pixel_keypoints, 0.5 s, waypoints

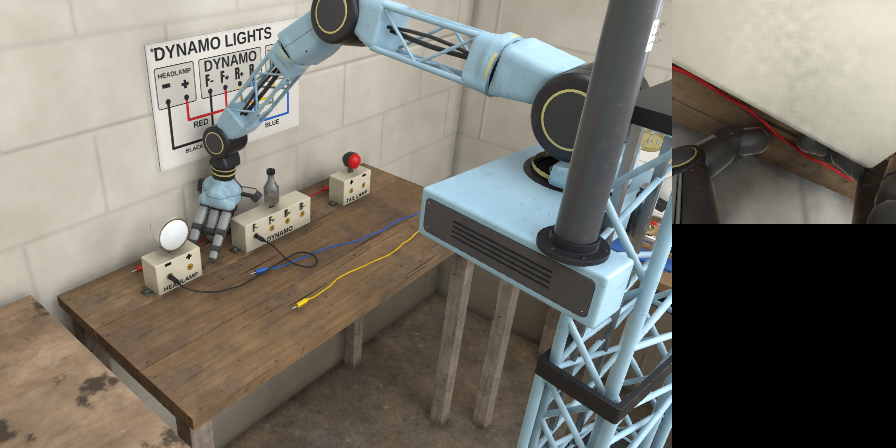R -308 30 1616, -14 85 50, -21 47 -86, 27, tips 0 -27 157, 30 124 157, 0 23 159, -30 124 157. Base. Camera 1692, 3 -87 -50

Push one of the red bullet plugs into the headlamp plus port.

R386457500386512496382521504t500505500i500501500m500492501r500500500 B500500500
